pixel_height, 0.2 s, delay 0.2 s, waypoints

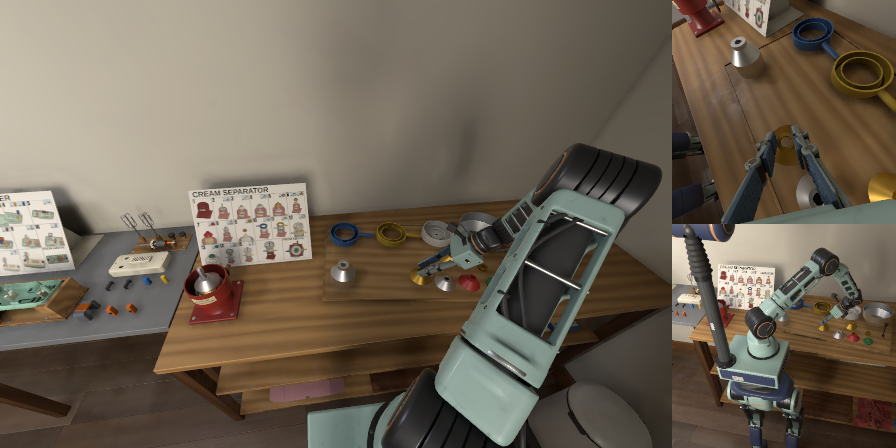R 301 663 511, -57 81 17, 28 0 96, 27. Base. Camera 760, 0 67 74, 100 0 0

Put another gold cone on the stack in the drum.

R406256166500500499494 B499500500
